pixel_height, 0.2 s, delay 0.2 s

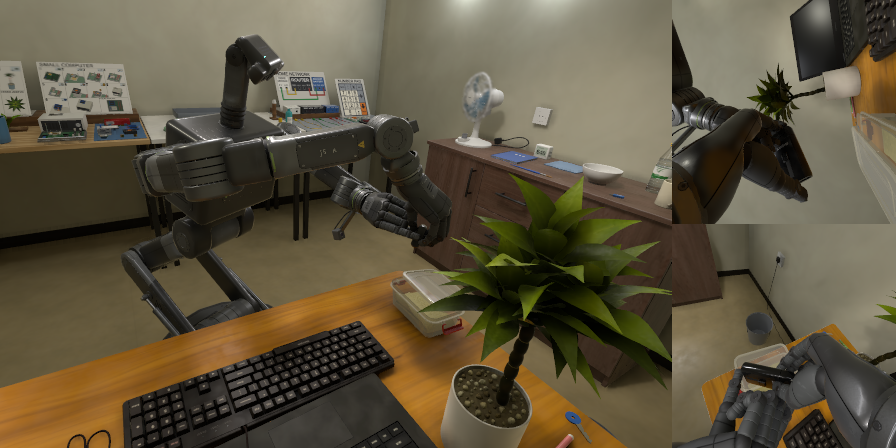R 193 326 663, -2 95 33, 92 15 -37, 12, tips 15 33 124, 20 60 126, 4 60 125, -13 60 120, -27 56 110. L 187 345 684, 89 24 -39, 27 40 88, 65, tips 15 8 124, 15 -101 125, 6 -43 74, -10 -40 66, -21 -39 60. Base. Camera 535, 2 43 90, 100 -6 0

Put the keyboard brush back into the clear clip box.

R420230209500500500488t502527489i500482493m501494498r500497499 L415234189500500500478t500483503i500515503m500500497r500500497l500500498
